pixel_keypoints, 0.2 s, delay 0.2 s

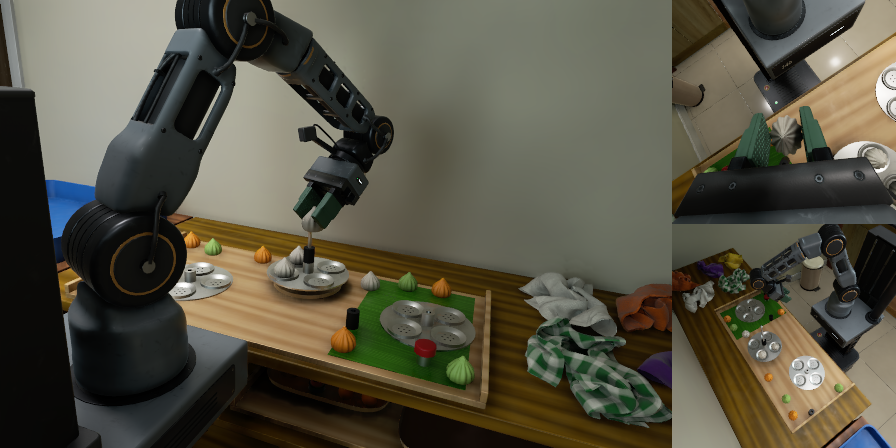R -41 -17 773, -54 80 -28, -71 -25 65, 36. Base. Camera 466, 7 -95 -30

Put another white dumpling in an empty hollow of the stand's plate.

R511411510476491526462479529 B500500500
